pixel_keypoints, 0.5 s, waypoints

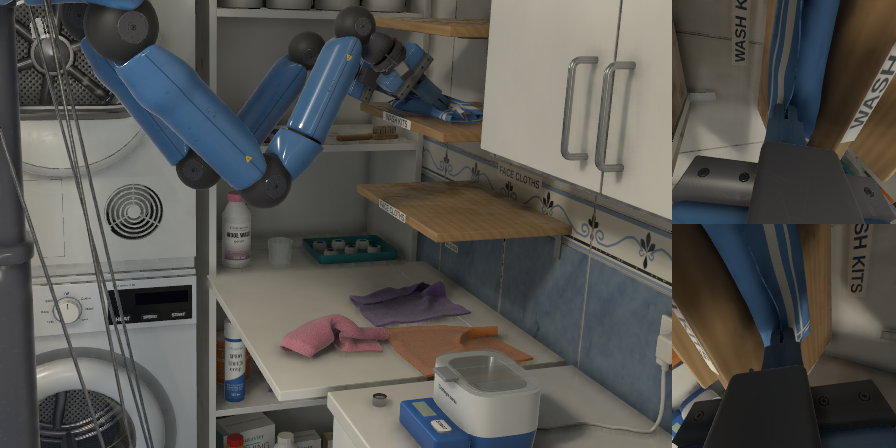R 197 -228 1723, 73 55 41, 60 -80 -1, 2. L 139 -263 1852, 87 32 38, -38 92 11, 2. Base. Camera 677, 3 -97 -25

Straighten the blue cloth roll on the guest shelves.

R555254499597321499605303498 L514266499563309499568290499 B500500500
